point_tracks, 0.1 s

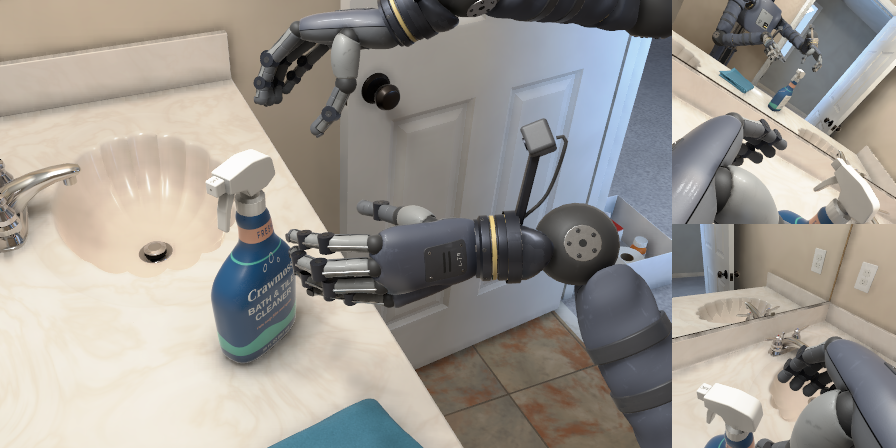R -46 -123 759, -44 86 25, -81 -50 31, 57, tips 15 11 124, 21 83 125, 4 83 125, -12 84 122, -27 86 110. L 0 1 687, -72 -21 66, 69 -35 64, 81, tips 15 1 125, 21 -95 125, 4 -95 125, -12 -96 122, -28 -97 106. Camera 663, 0 -80 -60
0: (341.4, 2.2, 0.728)
1: (320.6, 124.2, 0.747)
2: (263.7, 91.5, 0.770)
3: (0.015, 0.011, 0.124)
4: (0.021, 0.083, 0.125)
5: (0.004, 0.083, 0.125)
6: (-0.012, 0.084, 0.122)
7: (-0.027, 0.086, 0.110)
10: (435.4, 253.3, 0.608)
11: (369.0, 206.7, 0.720)
12: (297.1, 244.0, 0.655)
13: (0.015, 0.001, 0.125)
14: (0.021, -0.095, 0.125)
15: (0.004, -0.095, 0.125)
16: (-0.012, -0.096, 0.122)
17: (-0.028, -0.097, 0.106)

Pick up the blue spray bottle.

0: (331.5, 12.9, 0.727)
1: (305.8, 133.9, 0.741)
2: (249.9, 98.9, 0.765)
10: (433.7, 249.9, 0.630)
11: (360.4, 195.2, 0.732)
12: (295.6, 239.3, 0.667)
14: (0.021, -0.096, 0.126)
15: (0.004, -0.096, 0.125)
16: (-0.013, -0.096, 0.122)
